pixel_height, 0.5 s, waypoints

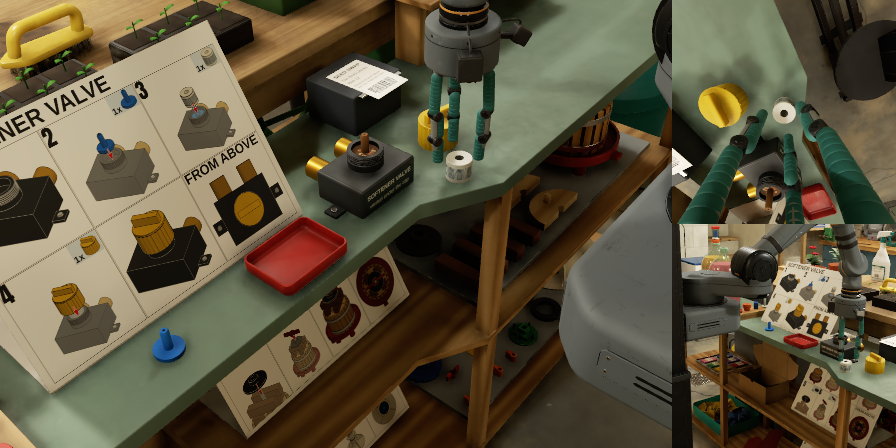R 139 654 951, 0 100 0, 88 0 -47, 52. Base. Camera 712, -4 64 77, 100 6 0

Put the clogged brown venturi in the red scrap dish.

R375097156500467499482 B500500500
